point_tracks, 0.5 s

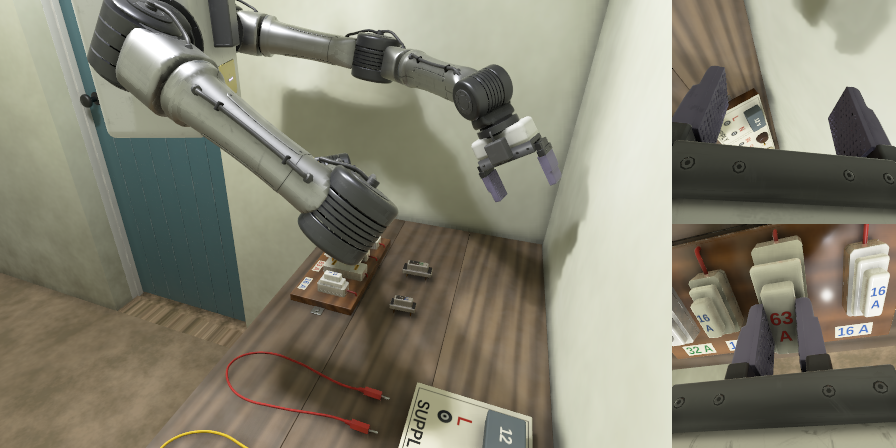R 19 49 919, 14 89 42, -38 45 -81, 21. L 327 -69 713, 47 88 10, 63 -25 -74, 86. Base. Camera 570, -1 -88 -48
0: (335.9, 195.6, 0.868)
1: (347.0, 240.7, 0.935)
2: (340.2, 249.8, 0.902)
10: (494.3, 120.3, 0.700)
11: (555.2, 172.8, 0.673)
12: (495.7, 192.3, 0.752)
base: (0.000, 0.000, 0.000)

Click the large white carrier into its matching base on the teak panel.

0: (336.3, 199.5, 0.872)
1: (345.6, 246.3, 0.931)
2: (342.3, 250.9, 0.915)
10: (494.3, 120.3, 0.700)
11: (555.2, 172.7, 0.673)
12: (495.7, 192.2, 0.752)
